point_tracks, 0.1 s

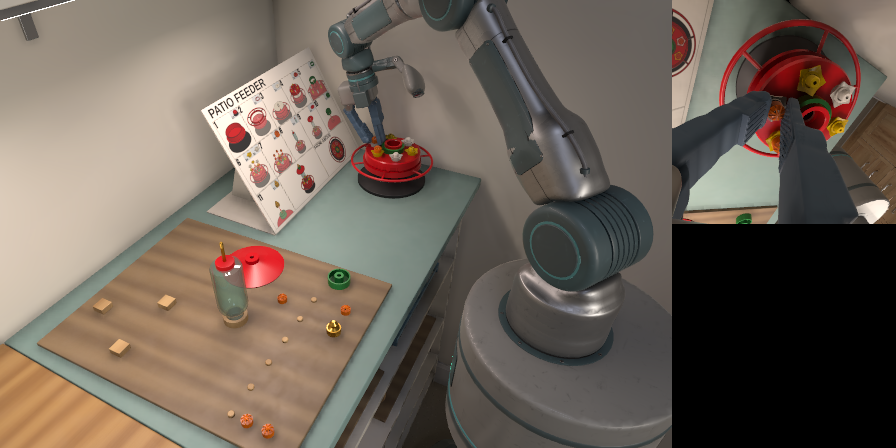R 103 -209 1233, 29 81 52, 91 -6 -42, 15. Base. Camera 694, -1 -79 -61
0: (364.6, 90.6, 1.171)
1: (370.5, 137.9, 1.240)
2: (384.1, 136.1, 1.226)
base: (0.000, 0.000, 0.000)

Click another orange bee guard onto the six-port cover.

0: (364.2, 90.7, 1.172)
1: (371.1, 138.0, 1.240)
2: (382.7, 136.4, 1.227)
